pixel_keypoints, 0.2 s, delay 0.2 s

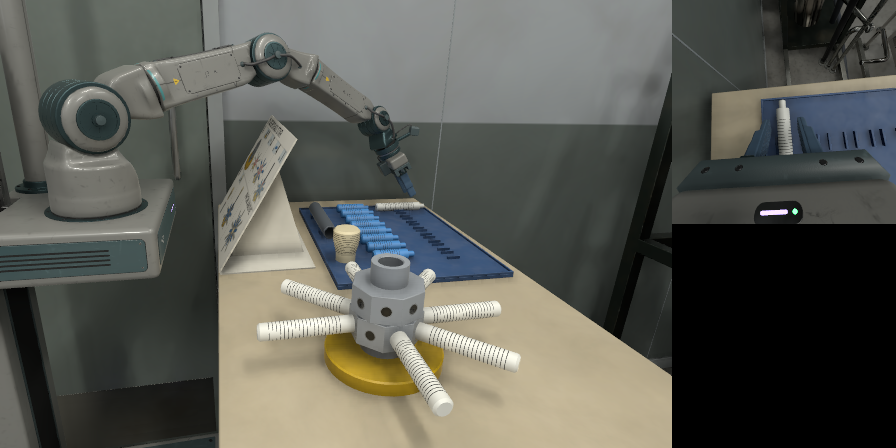R 207 -98 1282, 48 79 39, 22 32 -92, 38. Base. Camera 391, 4 -94 -33

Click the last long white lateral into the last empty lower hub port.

R553397500567446500575453500 B500500500
